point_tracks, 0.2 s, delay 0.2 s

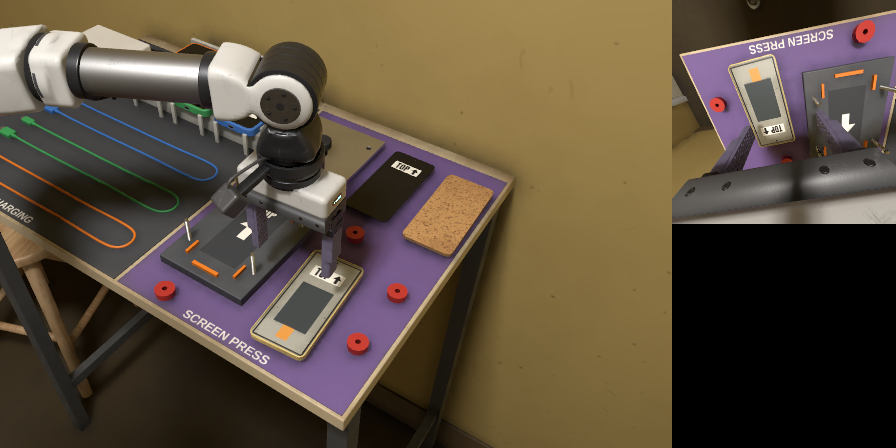R -50 31 753, -2 72 69, -87 -36 34, 86. Base. Camera 1471, 3 -72 -69
0: (290.2, 170.6, 0.670)
1: (331.5, 266.2, 0.735)
2: (255.9, 233.0, 0.771)
base: (0.000, 0.000, 0.000)

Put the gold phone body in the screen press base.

0: (309.0, 187.2, 0.654)
1: (349.4, 283.1, 0.720)
2: (270.7, 248.9, 0.755)
